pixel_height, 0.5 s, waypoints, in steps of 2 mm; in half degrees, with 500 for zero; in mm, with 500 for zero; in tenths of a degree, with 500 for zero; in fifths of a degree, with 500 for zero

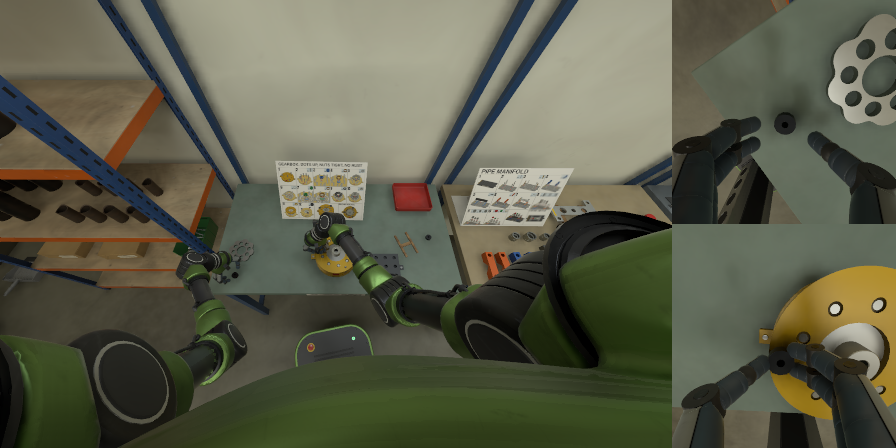R -79 922 393, 2 100 0, 98 -2 18, 17, tips 0 -22 144, 12 12 146, -12 11 146. L -455 957 301, -2 100 -4, 56 5 83, 48, tips 0 33 145, 12 -32 146, -12 -32 146. Base. Head -11 60. Camera 1828, 0 87 50, 100 0 0

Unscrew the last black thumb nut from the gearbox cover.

R317249454499342501485t500532484i500472485m500473486 L231272436500500500501t500500500i500500500m500500500 B500500500
